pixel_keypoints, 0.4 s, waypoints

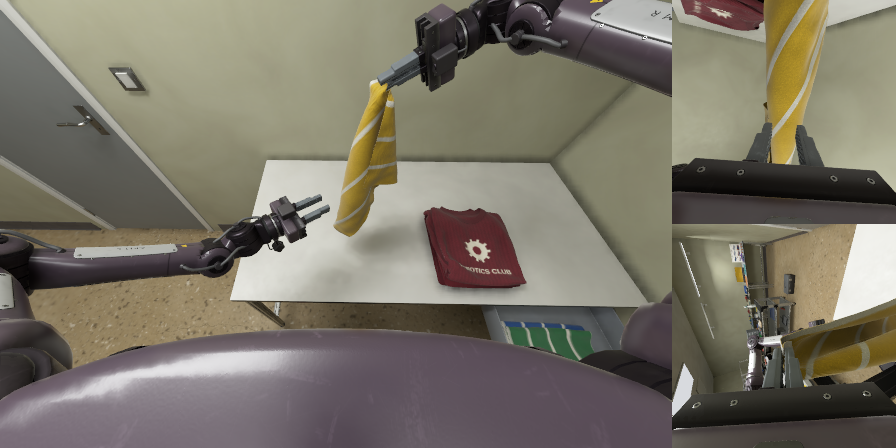R 94 -270 424, -88 40 24, 41 41 82, 3. L -39 -53 596, 84 -43 32, -54 -71 45, 31. Base. Head 0 57. Camera 1639, 0 -54 -84

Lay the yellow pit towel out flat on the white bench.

R612230500547276495550296506 L470511492498463500511480505 B500500500
